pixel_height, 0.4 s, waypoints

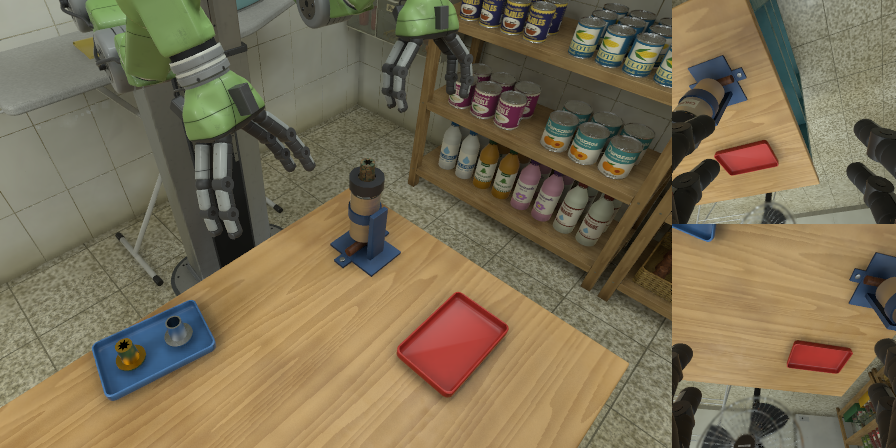R -90 376 440, 35 91 -22, 54 0 84, 126, tips 18 -74 147, 18 74 147, -18 74 147, -18 -74 147. L 154 378 692, 11 95 -28, 92 1 40, 100, tips 18 58 147, 18 -58 147, -18 -58 147, -18 58 147. Base. Camera 625, 0 70 71, 100 0 0

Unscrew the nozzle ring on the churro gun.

R250185255499500498500 L418088255500500498501i500500500m500500500r500500500 B504504502
